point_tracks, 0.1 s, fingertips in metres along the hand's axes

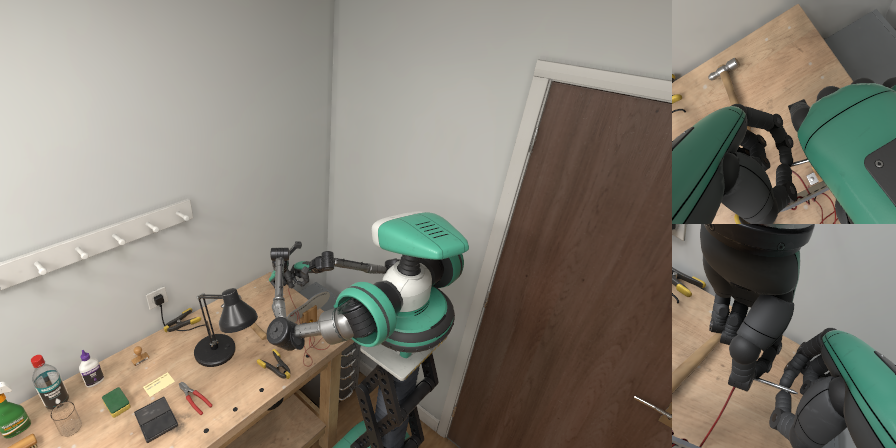R -169 254 1795, -28 82 50, -69 -53 49, 0, tips 17 36 106, 19 53 108, 7 45 63, -10 43 56, -22 42 51. L -194 273 1769, 41 85 34, 65 -1 -76, 0, tips 17 -39 106, 24 -50 108, 7 -44 68, -10 -41 61, -22 -40 55. Base. Camera 1406, 3 -85 -52
0: (302.3, 260.5, 1.735)
1: (297.1, 283.6, 1.790)
2: (294.1, 280.8, 1.800)
3 thumb: (0.017, 0.036, 0.106)
4 index: (0.019, 0.053, 0.108)
5 middle: (0.007, 0.045, 0.063)
6 ring: (-0.010, 0.043, 0.056)
7 little: (-0.022, 0.042, 0.051)
10: (276.1, 264.5, 1.728)
11: (290.5, 287.9, 1.761)
12: (287.8, 287.4, 1.776)
13 thumb: (0.017, -0.039, 0.106)
14 index: (0.024, -0.050, 0.108)
15 middle: (0.007, -0.044, 0.068)
16 ring: (-0.010, -0.041, 0.061)
17 little: (-0.022, -0.040, 0.055)
base: (0.000, 0.000, 0.000)

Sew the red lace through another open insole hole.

0: (302.3, 260.6, 1.736)
1: (297.7, 284.2, 1.789)
2: (293.6, 280.4, 1.802)
3 thumb: (0.017, 0.029, 0.107)
4 index: (0.018, 0.063, 0.108)
5 middle: (0.007, 0.044, 0.068)
6 ring: (-0.010, 0.041, 0.059)
7 little: (-0.021, 0.040, 0.055)
10: (276.1, 264.5, 1.727)
11: (290.4, 287.8, 1.761)
12: (287.8, 287.2, 1.776)
13 thumb: (0.019, -0.049, 0.100)
14 index: (0.021, -0.042, 0.102)
16 ring: (-0.010, -0.041, 0.060)
